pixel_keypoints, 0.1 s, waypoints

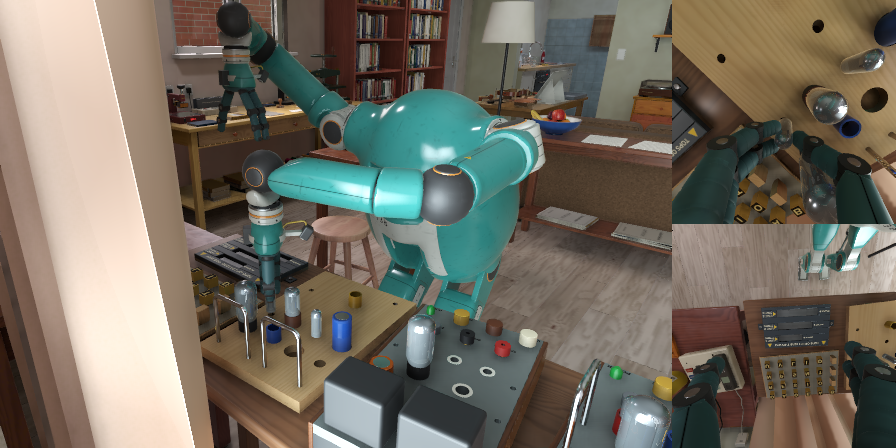R -220 -218 1114, -1 93 36, 75 24 -61, 126, tips 0 -75 146, 12 74 147, -12 74 147. L -124 124 909, -1 91 41, 11 41 -91, 11, tips 0 17 145, 12 -11 146, -12 -12 146. Base. Camera 520, 1 -93 -36

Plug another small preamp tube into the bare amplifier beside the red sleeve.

R401277500 L431482484434574490434566480t500467481i500523487m500523488 B500500500
